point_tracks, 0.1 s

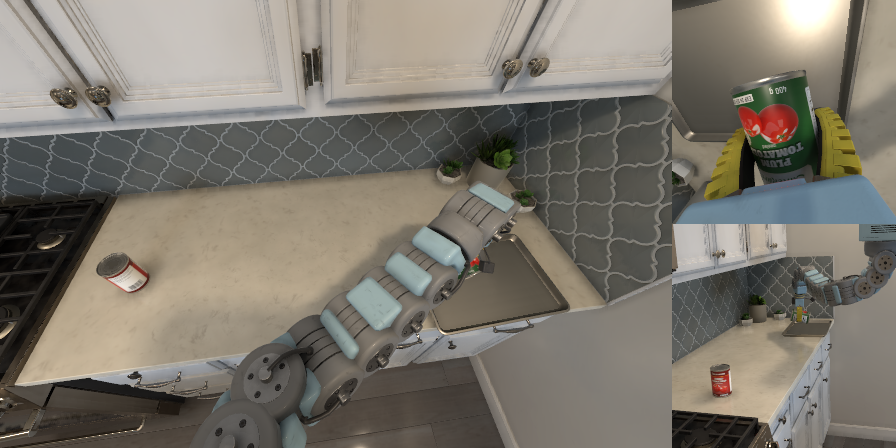R 344 97 721, 13 54 83, -94 35 -8, 71. Base. Head 30 52. Camera 718, 0 -62 -79
0: (470.5, 236.4, 0.621)
1: (471.6, 251.7, 0.724)
2: (442.6, 263.2, 0.717)
base: (0.000, 0.000, 0.000)
head: (0.526, 0.904)

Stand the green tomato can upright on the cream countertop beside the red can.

0: (470.5, 235.0, 0.617)
1: (469.2, 250.1, 0.723)
2: (443.4, 260.5, 0.716)
head: (0.525, 0.904)
